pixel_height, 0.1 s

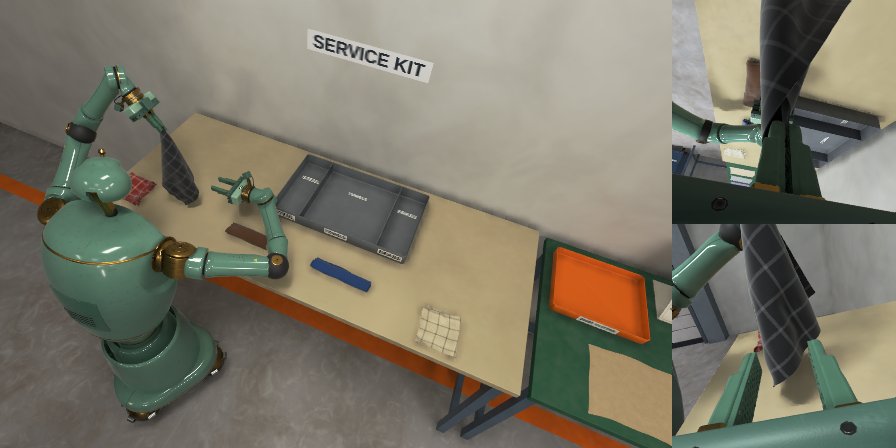R -394 1125 1068, -93 4 36, 36 1 93, 42. L -574 923 1138, 53 82 -20, 35 -1 94, 2. Base. Camera 1287, 5 78 62, 100 -7 0

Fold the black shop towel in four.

R217183162 L161128364500500500498 B500500500
